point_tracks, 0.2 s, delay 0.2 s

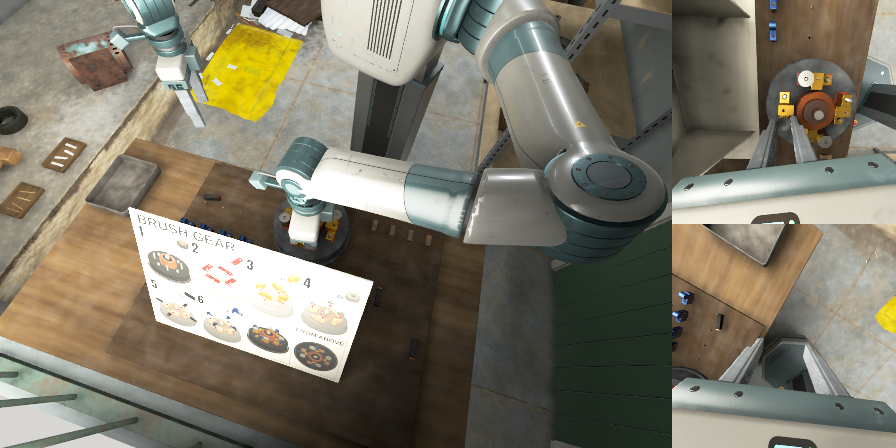R -337 -285 780, -3 43 90, -9 -90 42, 72. L -53 31 686, -3 43 90, 12 -89 43, 23. Base. Camera 746, 3 -43 -90
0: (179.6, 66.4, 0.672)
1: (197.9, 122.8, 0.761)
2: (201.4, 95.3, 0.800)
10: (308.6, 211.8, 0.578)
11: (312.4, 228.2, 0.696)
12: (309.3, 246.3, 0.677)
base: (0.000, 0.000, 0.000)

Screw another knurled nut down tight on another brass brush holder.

0: (179.6, 66.4, 0.672)
1: (197.9, 122.8, 0.761)
2: (201.4, 95.4, 0.800)
10: (308.3, 212.1, 0.578)
11: (306.6, 225.9, 0.698)
12: (315.1, 249.0, 0.675)
